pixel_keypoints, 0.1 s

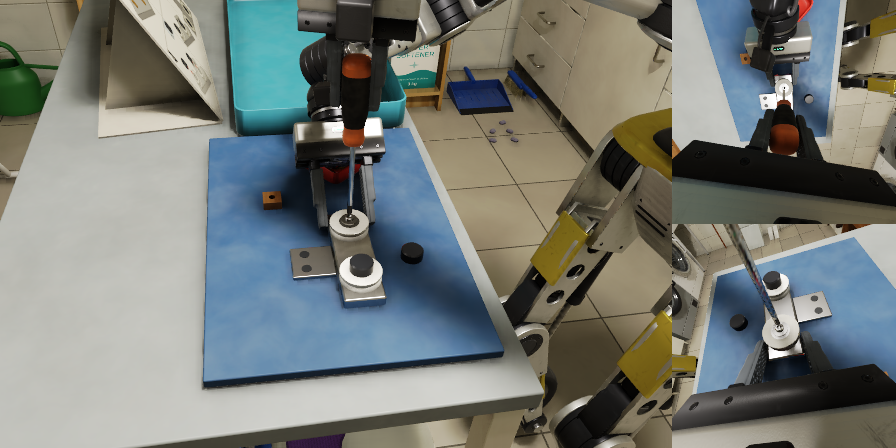R 13 -9 778, 10 98 -17, -99 8 -12, 48. L 20 -134 644, -2 76 65, 99 13 -11, 29. Camera 530, 2 -76 -65

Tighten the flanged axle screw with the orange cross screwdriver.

R499353500532486499487492501 L524142506537314506501308504
